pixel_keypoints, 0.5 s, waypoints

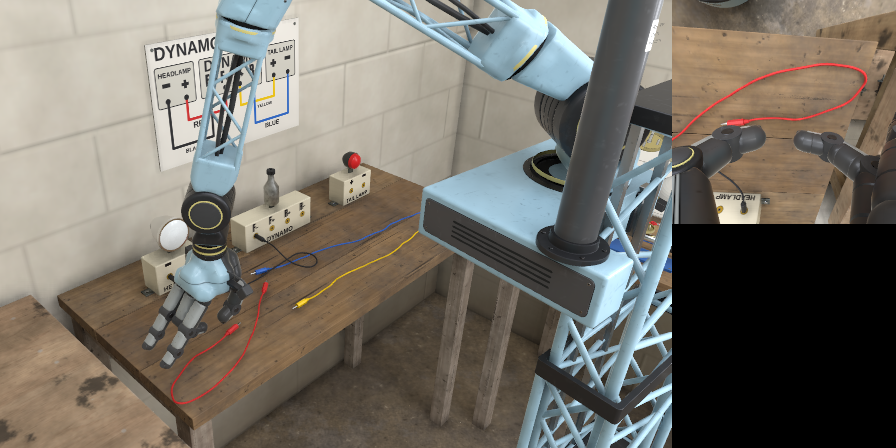R -240 193 1165, -10 83 55, -67 35 -66, 28, tips 0 -31 162, 30 119 162, 0 20 160, -30 115 165. Base. Camera 1692, 3 -87 -50

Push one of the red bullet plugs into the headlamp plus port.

R383562543398629533377630557t500507496i500506495m500502500r500508494 B500500500
